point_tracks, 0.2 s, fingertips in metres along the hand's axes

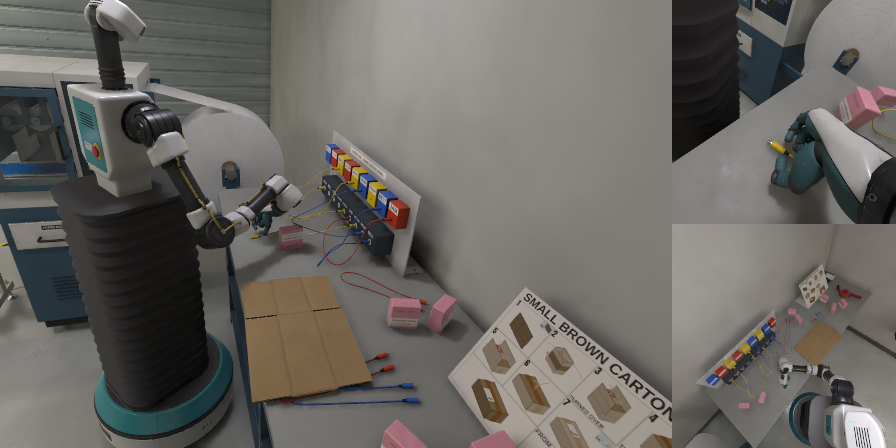R -303 35 1437, -33 91 27, -63 -42 65, 13, tips 17 27 106, 17 67 108, 6 44 74, -10 40 66, -22 39 60. Base. Camera 764, 9 -88 -47
0: (265.7, 203.6, 1.405)
1: (259.2, 233.8, 1.426)
2: (255.0, 230.1, 1.448)
3 thumb: (0.017, 0.027, 0.106)
4 index: (0.017, 0.067, 0.108)
5 middle: (0.006, 0.044, 0.074)
6 ring: (-0.010, 0.040, 0.066)
7 little: (-0.022, 0.039, 0.060)
base: (0.000, 0.000, 0.000)

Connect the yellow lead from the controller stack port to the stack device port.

0: (265.3, 205.1, 1.412)
1: (258.8, 235.2, 1.433)
2: (254.6, 231.4, 1.455)
3 thumb: (0.017, 0.027, 0.107)
4 index: (0.018, 0.067, 0.108)
5 middle: (0.006, 0.044, 0.075)
6 ring: (-0.010, 0.040, 0.067)
7 little: (-0.021, 0.039, 0.059)
